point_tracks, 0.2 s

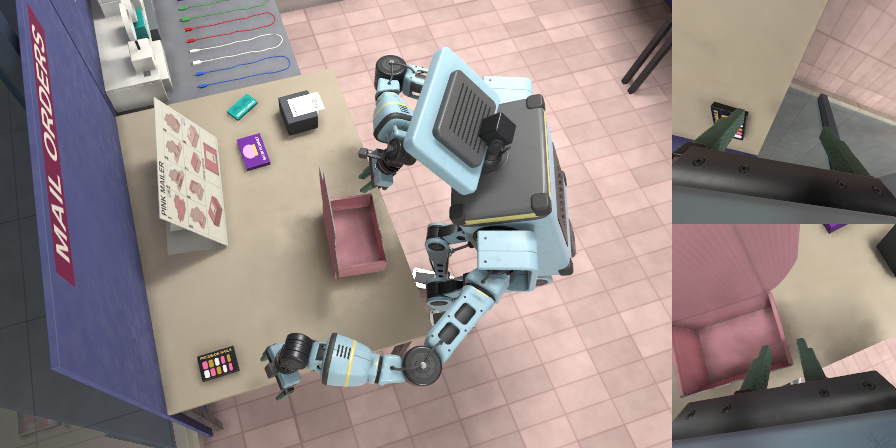R 86 -128 1738, -49 36 80, -8 -92 37, 36. L -176 426 1556, -38 52 77, 42 83 -36, 105. Base. Camera 1682, 3 -42 -91
0: (384.3, 164.7, 1.642)
1: (363.7, 190.1, 1.727)
2: (362.0, 173.9, 1.748)
10: (284.9, 361.9, 1.464)
11: (280.2, 397.5, 1.533)
12: (263.3, 355.5, 1.579)
base: (0.000, 0.000, 0.000)

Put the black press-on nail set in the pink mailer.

0: (383.8, 164.6, 1.643)
1: (363.3, 190.0, 1.728)
2: (361.6, 173.8, 1.749)
10: (284.6, 361.8, 1.464)
11: (280.0, 397.4, 1.533)
12: (263.1, 355.4, 1.579)
base: (0.045, 0.021, -0.059)
